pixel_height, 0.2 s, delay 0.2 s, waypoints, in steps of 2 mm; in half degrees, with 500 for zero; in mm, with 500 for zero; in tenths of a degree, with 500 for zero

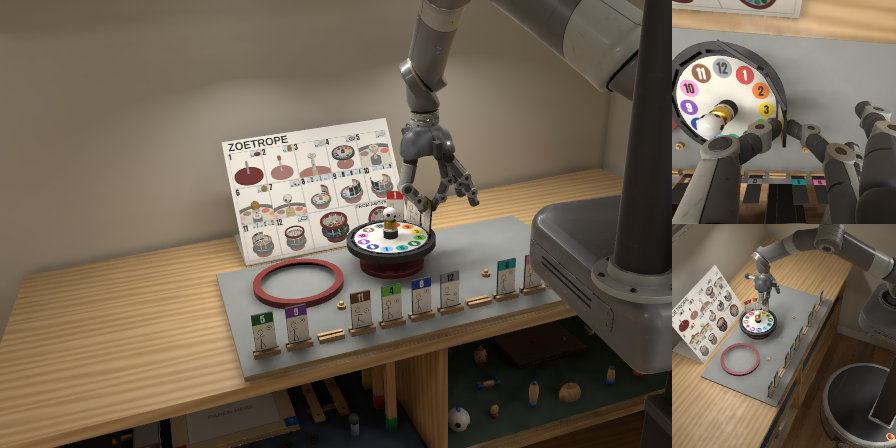R 166 510 1255, 3 100 0, 95 -3 30, 2, tips 0 -14 175, 30 95 176, 0 11 178, -30 95 176. Base. Camera 1414, -3 40 92, 100 7 0

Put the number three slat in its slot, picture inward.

R427201452500500499510t500494500i500505497m500507500r500505497 B500500500
